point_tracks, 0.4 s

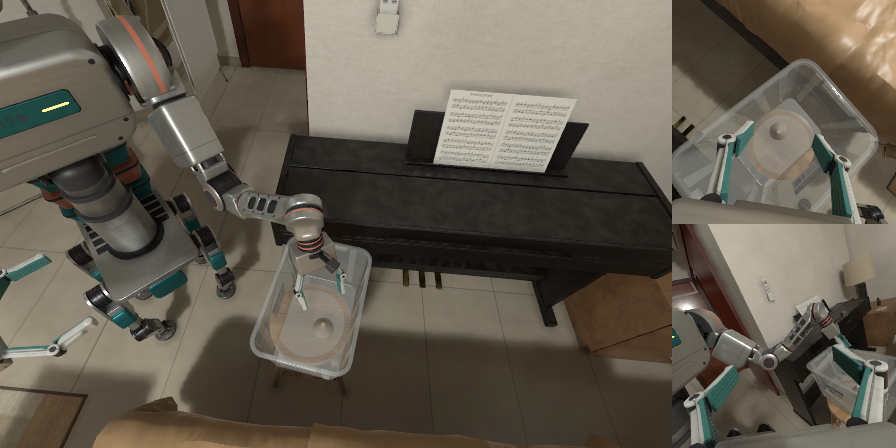R -467 111 551, 66 -56 50, 72 66 -22, 144. L -36 192 841, 13 81 57, -90 34 -27, 96. Camera 1562, 3 -58 -82
0: (-13.7, 336.6, 0.491)
1: (45.6, 254.5, 0.569)
2: (95.3, 320.1, 0.533)
10: (314.0, 261.2, 0.773)
11: (301.5, 303.2, 0.825)
12: (341.1, 286.0, 0.857)

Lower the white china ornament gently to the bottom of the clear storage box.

0: (-13.7, 336.6, 0.491)
1: (45.6, 254.5, 0.569)
2: (95.4, 320.2, 0.533)
10: (314.5, 258.3, 0.761)
11: (301.5, 301.0, 0.814)
12: (341.7, 283.7, 0.845)
